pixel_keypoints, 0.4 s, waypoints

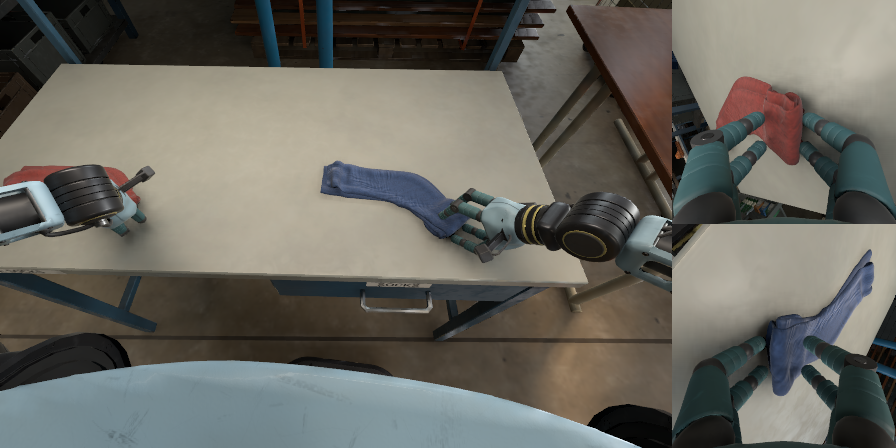R 235 -4 574, -42 -3 91, -51 -82 -26, 39, tips 19 -27 131, 19 28 131, -19 28 131, -19 -26 131. L -440 -35 593, -48 1 88, 58 76 30, 38, tips 18 27 131, 19 -28 131, -19 -28 132, -19 25 131. Base. Head 7 60. Camera 1346, 0 -50 -87

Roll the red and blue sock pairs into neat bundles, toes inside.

R681465438636510447615465469t500494500i500504500m500505500r500494500 L243433440286484451260443470t500507500i500495500m500495499r500509500 B500500500
